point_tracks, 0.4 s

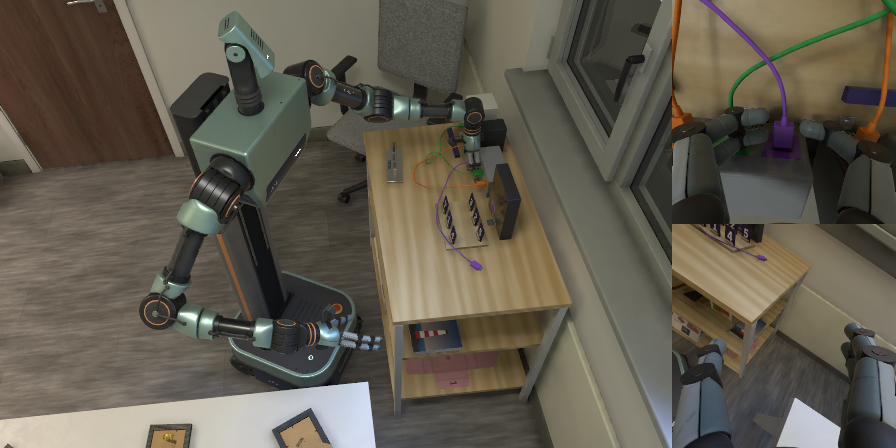R 70 291 1590, 85 4 52, 49 32 -81, 126, tips 0 -75 146, 12 74 147, -12 74 147. L 482 -221 2097, 12 65 75, -10 -75 66, 30, tips 0 25 130, 12 -23 130, -12 -23 131. Base. Camera 1558, -8 -63 -77
0: (322.8, 332.2, 1.527)
1: (347.1, 317.3, 1.649)
2: (375.0, 342.6, 1.531)
3: (0.000, -0.075, 0.146)
4: (0.012, 0.074, 0.147)
5: (-0.012, 0.074, 0.147)
10: (470.4, 136.4, 2.007)
11: (466.9, 157.1, 2.114)
12: (470.4, 166.5, 2.081)
13: (0.000, 0.025, 0.130)
14: (0.012, -0.023, 0.130)
15: (-0.012, -0.023, 0.131)
base: (0.000, 0.000, 0.000)

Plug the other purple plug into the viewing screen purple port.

0: (323.0, 332.1, 1.527)
1: (347.3, 317.3, 1.650)
2: (375.2, 342.6, 1.531)
10: (470.8, 136.6, 2.008)
11: (467.3, 157.3, 2.114)
12: (470.7, 166.6, 2.081)
13: (0.000, 0.024, 0.129)
14: (0.012, -0.022, 0.130)
15: (-0.012, -0.022, 0.131)
